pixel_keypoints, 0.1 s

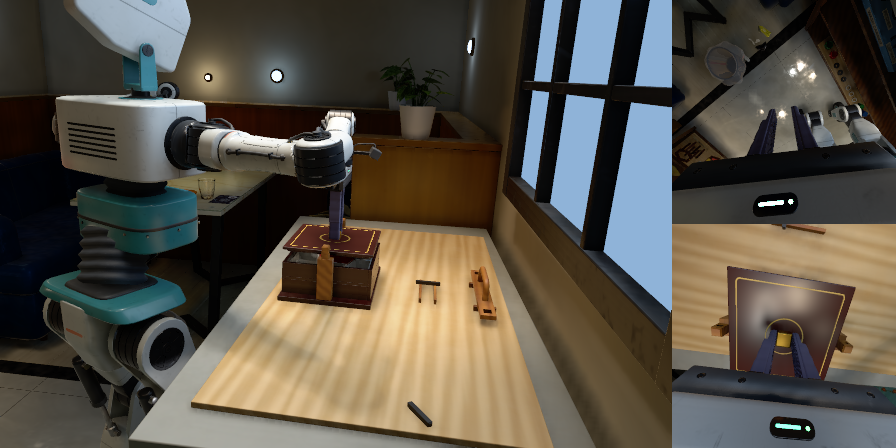R -1 20 1280, -4 96 27, -17 26 -95, 28. L -536 -168 1738, -3 96 28, 82 19 -54, 28. Base. Camera 519, 4 -96 -27

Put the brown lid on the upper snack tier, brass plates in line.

R501447503499518493498521514 L335368500
